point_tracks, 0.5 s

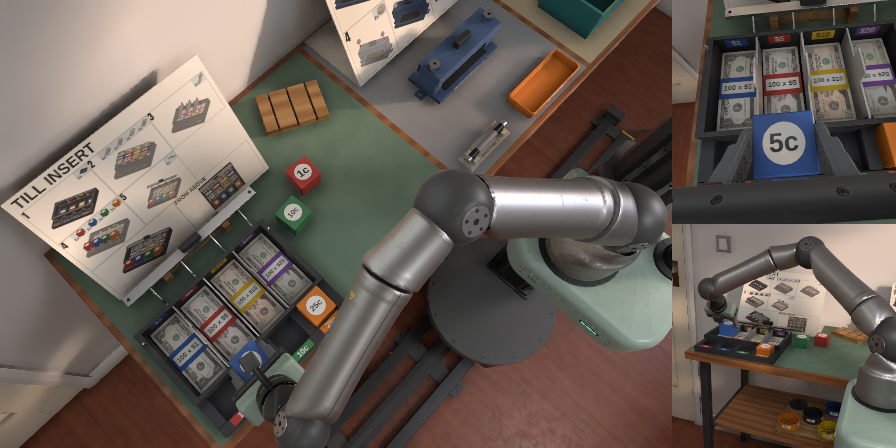R -151 242 888, -47 -17 87, 70 -67 24, 57. Base. Camera 1038, 1 -33 -94
0: (274.1, 392.0, 0.784)
1: (232.9, 376.9, 0.879)
2: (265.2, 344.6, 0.897)
base: (0.000, 0.000, 0.000)

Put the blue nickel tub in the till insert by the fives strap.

0: (276.8, 392.5, 0.825)
1: (239.3, 375.9, 0.921)
2: (266.0, 349.1, 0.937)
